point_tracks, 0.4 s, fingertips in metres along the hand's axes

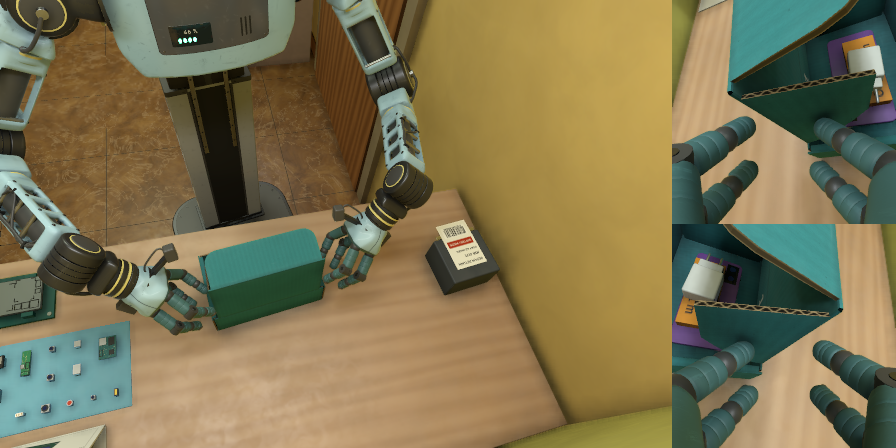R -247 148 772, 62 42 66, 40 56 -73, 40, tips 18 -28 131, 19 28 131, -19 27 131, -19 -28 131. L -7 89 838, -61 72 33, -28 -59 76, 40, tips 18 28 131, 19 -28 131, -19 -27 131, -19 28 131. Base. Camera 915, 11 -50 -86
0: (135.6, 284.0, 0.693)
1: (194.9, 294.3, 0.794)
2: (200.5, 317.6, 0.750)
3 thumb: (0.018, -0.028, 0.131)
4 index: (0.019, 0.028, 0.131)
5 middle: (-0.019, 0.027, 0.131)
6 ring: (-0.019, -0.028, 0.131)
10: (370.9, 224.7, 0.798)
11: (327.4, 258.9, 0.860)
12: (335.9, 279.5, 0.815)
13 thumb: (0.018, 0.028, 0.131)
14 index: (0.019, -0.028, 0.131)
15 middle: (-0.019, -0.027, 0.131)
16 ring: (-0.019, 0.028, 0.131)
base: (0.000, 0.000, 0.000)

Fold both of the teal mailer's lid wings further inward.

0: (142.2, 301.1, 0.683)
1: (198.6, 296.3, 0.793)
2: (212.9, 316.1, 0.756)
3 thumb: (0.019, -0.028, 0.130)
5 middle: (-0.019, 0.028, 0.131)
6 ring: (-0.019, -0.027, 0.130)
10: (374.1, 240.4, 0.785)
11: (325.9, 261.9, 0.857)
12: (326.3, 284.3, 0.810)
13 thumb: (0.019, 0.029, 0.132)
16 ring: (-0.019, 0.029, 0.131)
